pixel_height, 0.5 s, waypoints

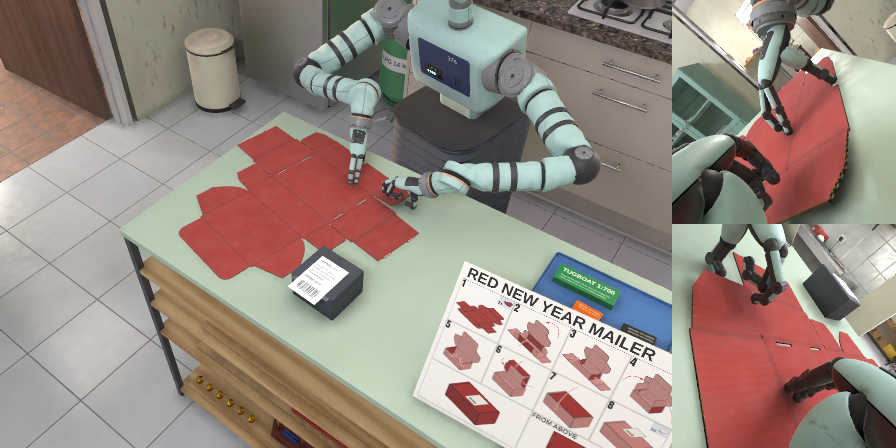R 69 1090 1285, -1 100 -4, -24 -4 -97, 81, tips 13 -11 103, 18 89 104, 4 90 105. L 164 1092 1162, -27 96 12, 88 29 -38, 28, tips 14 -11 90, 13 -67 91, 5 -37 63. Base. Camera 1102, 0 71 70, 100 -1 0

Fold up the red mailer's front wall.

R357172000504501498493t499509502i500500500m501495503 L395203003500500500501t499500500i500499500m500500500 B500500500
